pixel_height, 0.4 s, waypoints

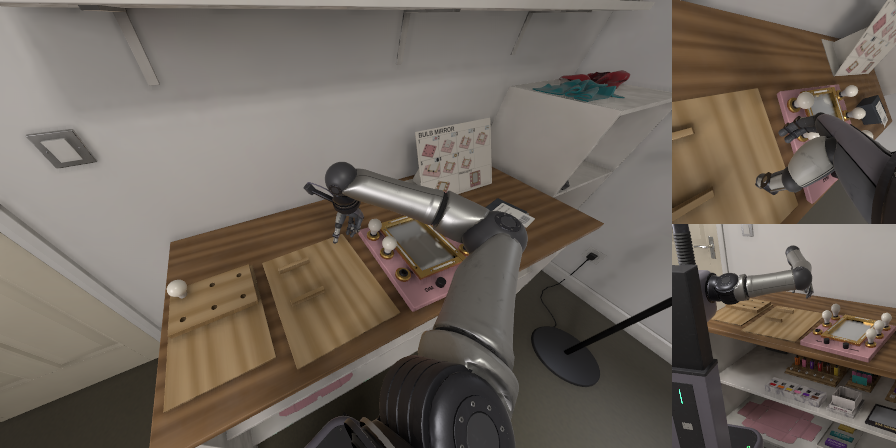R 20 449 434, -22 93 -28, 60 36 72, 57, tips 12 4 104, 20 74 105, 5 74 105, -8 34 56. Base. Head -40 43. Camera 606, 0 68 73, 100 0 0

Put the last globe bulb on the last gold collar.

R299242157510443497501t499500500i500500500m500500500r500500500 B500500500
